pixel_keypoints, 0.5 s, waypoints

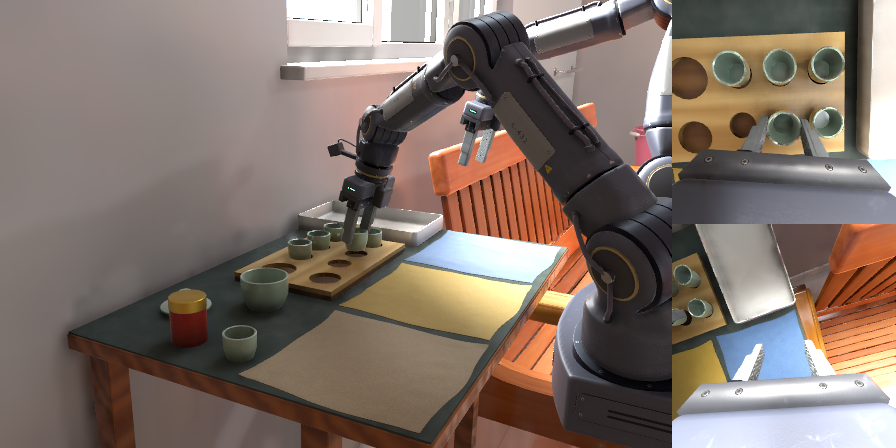R 290 -140 1375, -20 88 42, 69 -18 70, 58. L 39 19 1262, -22 88 42, 60 -21 77, 45. Base. Camera 411, 0 -96 -27

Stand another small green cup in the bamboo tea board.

L534433501527511499509522502
